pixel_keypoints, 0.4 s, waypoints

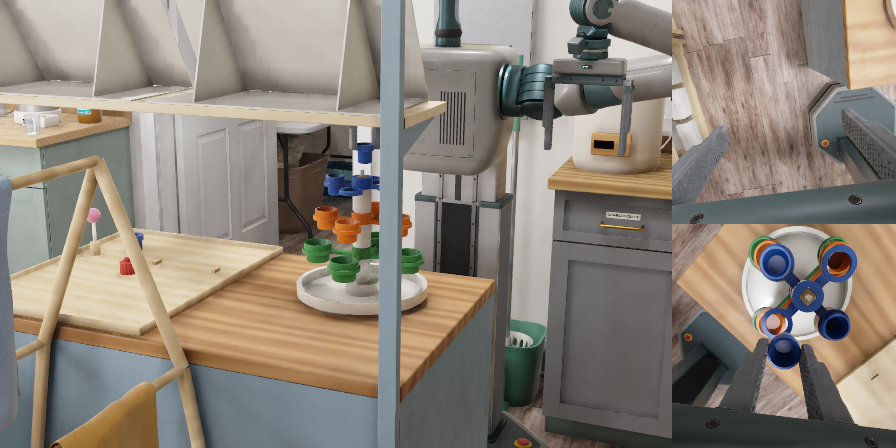R 57 -160 1848, 0 96 27, -97 7 -23, 36. L 475 -150 1783, 0 97 26, -91 -10 40, 128. Base. Camera 618, 0 -97 -26

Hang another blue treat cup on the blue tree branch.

R535297497540387494530388499 L750288500 B500500500
